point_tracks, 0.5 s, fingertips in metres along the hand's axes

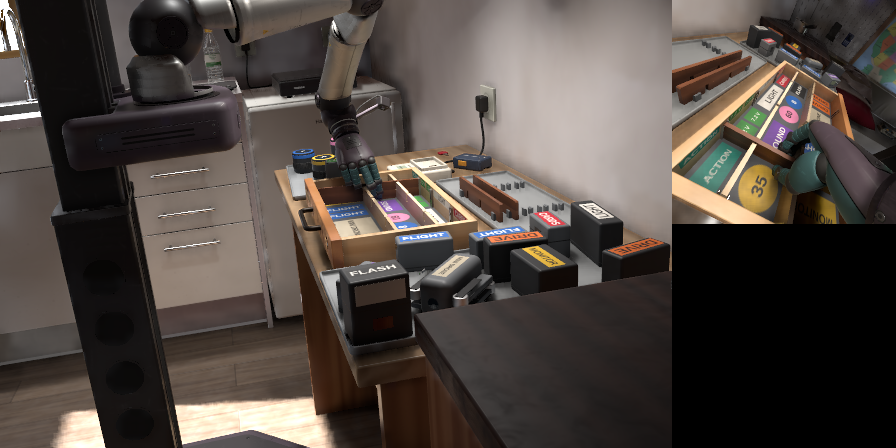R 79 -63 1486, 27 92 28, 15 24 -96, 7, tips 18 37 124, 24 59 125, 8 58 124, -11 43 56, -22 42 51. Base. Camera 1195, -10 -95 -31
0: (357.7, 139.7, 1.453)
1: (370.9, 192.2, 1.499)
2: (373.4, 194.8, 1.473)
3 thumb: (0.018, 0.037, 0.124)
4 index: (0.024, 0.059, 0.125)
5 middle: (0.008, 0.058, 0.124)
6 ring: (-0.011, 0.043, 0.056)
7 little: (-0.022, 0.042, 0.051)
base: (0.000, 0.000, 0.000)

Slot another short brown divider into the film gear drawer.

0: (390.6, 111.8, 1.404)
1: (396.7, 167.0, 1.459)
2: (406.9, 168.7, 1.431)
3 thumb: (0.015, 0.032, 0.124)
4 index: (0.023, 0.061, 0.125)
5 middle: (0.007, 0.061, 0.125)
6 ring: (-0.010, 0.041, 0.064)
7 little: (-0.022, 0.040, 0.056)
